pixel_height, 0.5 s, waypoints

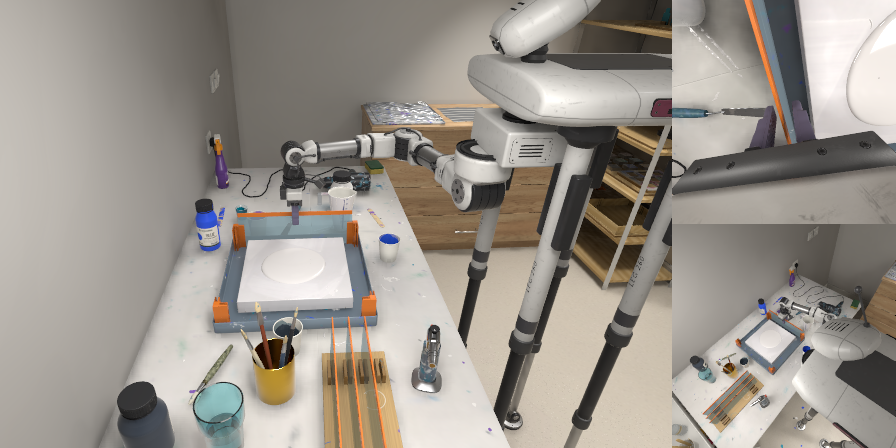R -124 693 1248, 0 100 0, 8 0 -100, 24. Base. Camera 797, 1 50 87, 100 -1 0

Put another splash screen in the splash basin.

R294203166500505500500 B500500500
